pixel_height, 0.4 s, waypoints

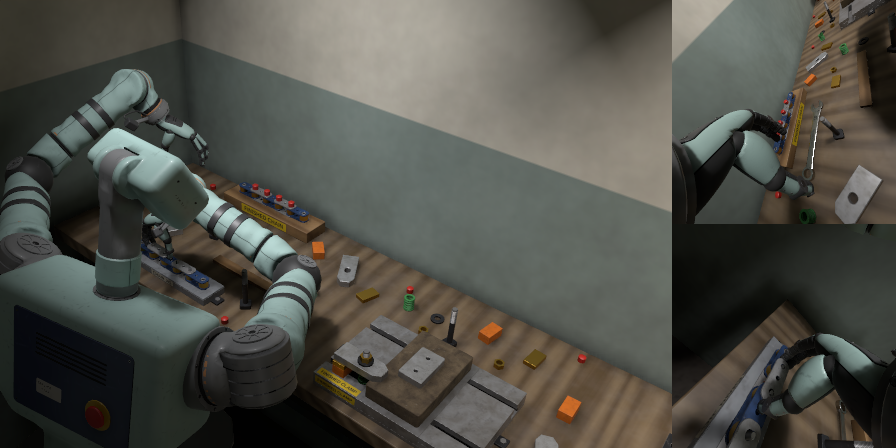R -349 890 1240, -1 100 3, -76 -3 65, 56, tips 12 4 105, 18 75 105, 3 72 105. L -318 769 1419, 1 100 0, -99 0 -12, 69, tips 12 1 104, 18 -81 105, 3 -80 105. Base. Camera 942, 2 55 84, 100 -4 0

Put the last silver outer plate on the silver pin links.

R158247052500500500503t500497500i500502500m500502500 L183160172500500500501t500500500i500500500m500500500 B499500500
